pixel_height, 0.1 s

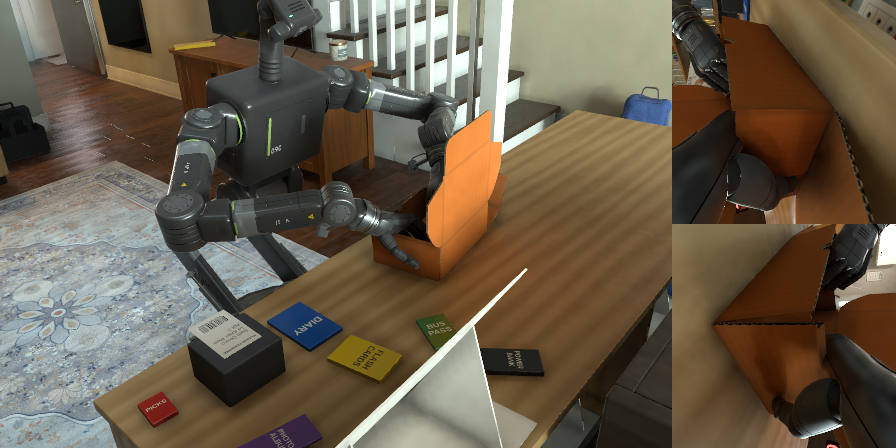R 127 696 1092, 54 75 -38, 59 -2 81, 4, tips 14 38 122, 21 57 123, 4 58 123, -12 59 120, -28 62 109. L 254 702 1294, 56 71 -43, 60 1 80, 0, tips 13 -37 124, 23 -48 125, 7 -48 124, -10 -43 56, -22 -42 51. Base. Camera 728, -3 48 88, 100 6 0

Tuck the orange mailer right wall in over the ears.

R414258034516497510496t505524489i500488495m500494498r500499500l501497500 L460220013501500499500t505468485i495515493m497512492r500500500l500500500 B500500500
